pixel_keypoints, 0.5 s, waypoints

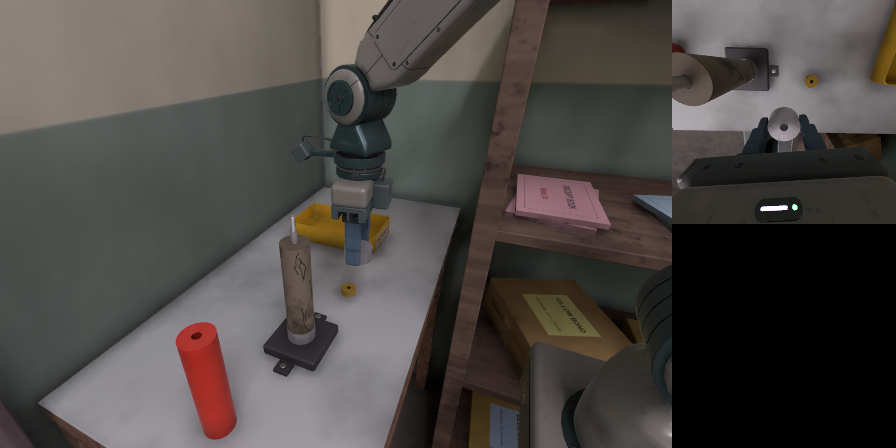R 34 37 531, 2 89 46, 31 -44 84, 43. Camera 424, -1 -89 -46

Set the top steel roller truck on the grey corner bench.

R543512626537617630543590599
